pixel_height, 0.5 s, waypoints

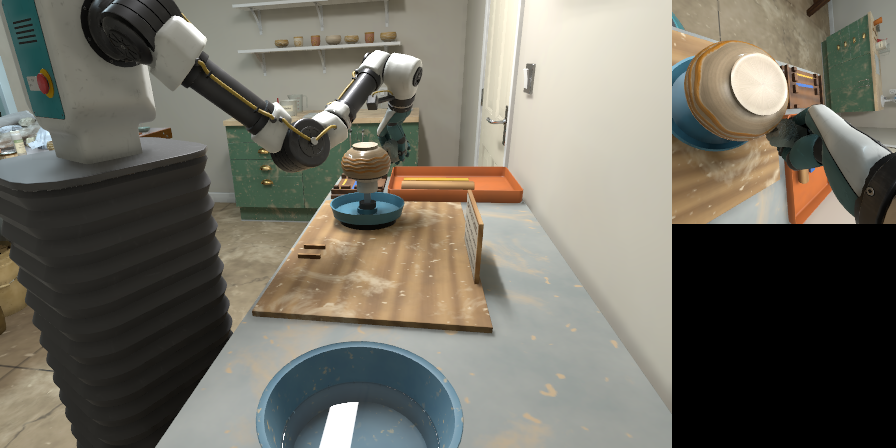R 158 244 1088, 38 93 -3, -54 24 80, 0, tips 15 47 121, 23 58 125, 4 57 125, -12 53 121, -27 55 109. Base. Camera 412, -2 36 93, 100 5 0

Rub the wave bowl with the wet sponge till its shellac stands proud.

R400157168500502500500t503519491i498483493m500492496r500500500 B500500500
